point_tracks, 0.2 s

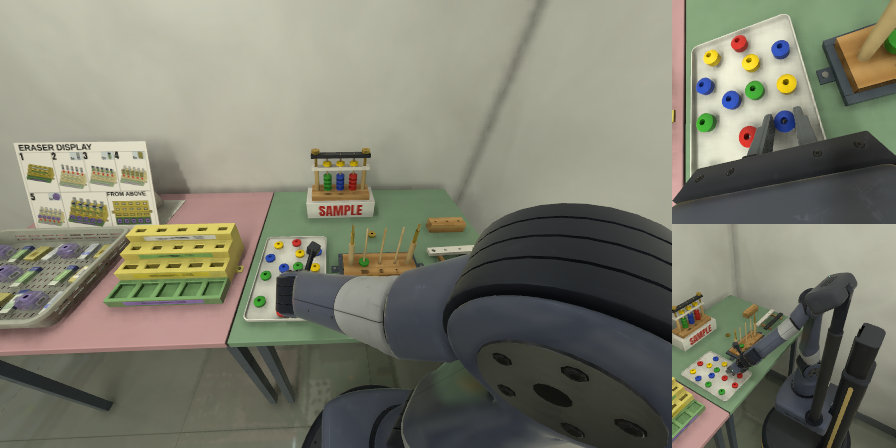R -74 156 612, -3 16 99, 100 -2 3, 29. Base. Camera 539, 0 -76 -65
0: (302.6, 285.1, 0.493)
1: (298.7, 280.6, 0.611)
2: (316.8, 280.0, 0.612)
base: (0.000, 0.000, 0.000)

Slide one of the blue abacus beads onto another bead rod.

0: (302.7, 284.1, 0.491)
1: (299.6, 279.7, 0.609)
2: (315.9, 279.2, 0.610)
